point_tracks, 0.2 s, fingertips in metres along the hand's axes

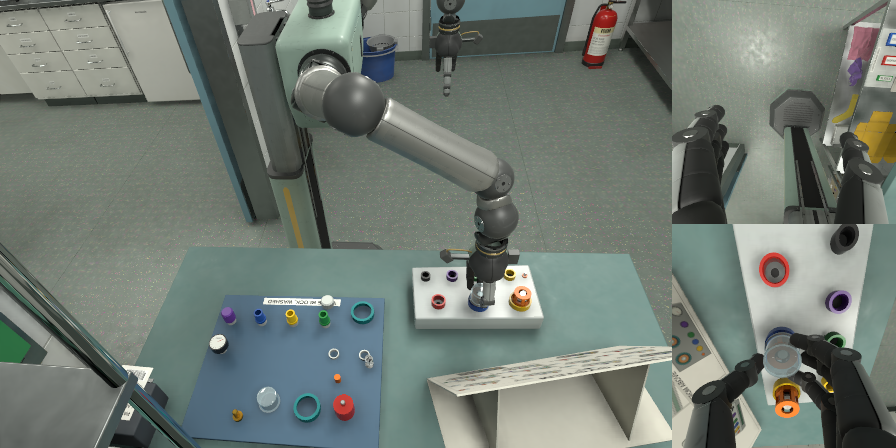R 325 147 996, 13 68 72, 7 -73 68, 38, tips 0 -30 145, 23 16 147, 0 26 146, -23 9 147. L 339 -449 1383, 12 69 71, -14 72 -68, 126, tips 0 76 145, 23 -74 147, 0 -74 147, -23 -74 147. Base. Camera 945, -12 -69 -71
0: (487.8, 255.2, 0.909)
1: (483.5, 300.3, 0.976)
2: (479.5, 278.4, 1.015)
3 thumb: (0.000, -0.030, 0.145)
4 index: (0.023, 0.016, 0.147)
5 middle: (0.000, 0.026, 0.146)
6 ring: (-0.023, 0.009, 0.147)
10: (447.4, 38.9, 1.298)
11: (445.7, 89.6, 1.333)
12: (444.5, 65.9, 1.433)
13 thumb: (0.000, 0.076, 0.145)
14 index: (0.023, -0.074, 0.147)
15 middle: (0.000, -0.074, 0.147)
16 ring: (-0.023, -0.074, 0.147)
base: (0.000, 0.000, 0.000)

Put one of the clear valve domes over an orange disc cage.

0: (487.2, 257.0, 0.913)
1: (482.3, 299.0, 0.985)
2: (479.4, 282.7, 1.014)
3 thumb: (0.000, -0.024, 0.144)
4 index: (0.023, 0.011, 0.145)
5 middle: (0.000, 0.024, 0.146)
6 ring: (-0.023, 0.007, 0.147)
10: (447.3, 38.9, 1.298)
11: (445.7, 89.6, 1.333)
12: (444.5, 65.9, 1.433)
